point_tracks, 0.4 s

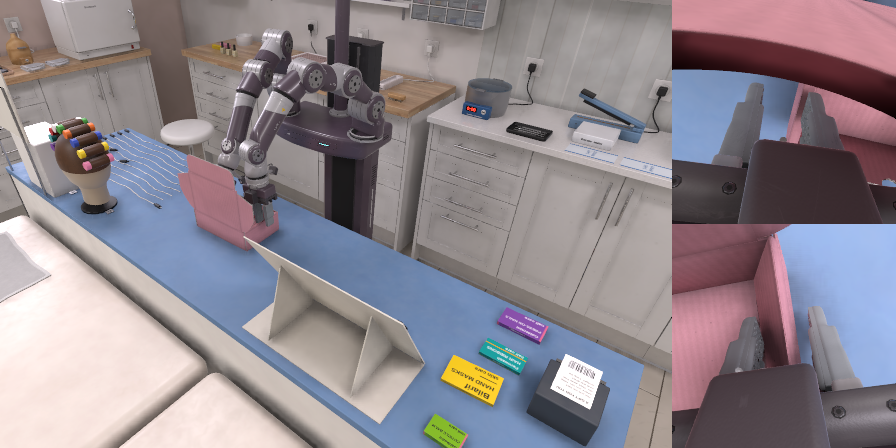R -427 -50 1508, -36 93 6, -82 -34 47, 39. L -224 -13 1383, 7 86 51, -81 -25 53, 33. Base. Camera 860, 2 -82 -57
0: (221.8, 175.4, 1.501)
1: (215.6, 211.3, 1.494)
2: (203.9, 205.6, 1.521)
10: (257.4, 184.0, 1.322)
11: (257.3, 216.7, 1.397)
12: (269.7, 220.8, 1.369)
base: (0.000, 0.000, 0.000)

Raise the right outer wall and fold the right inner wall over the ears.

0: (220.2, 178.1, 1.506)
1: (211.3, 212.6, 1.505)
2: (204.9, 209.4, 1.520)
10: (258.0, 186.8, 1.329)
11: (258.3, 219.3, 1.404)
12: (270.7, 223.3, 1.375)
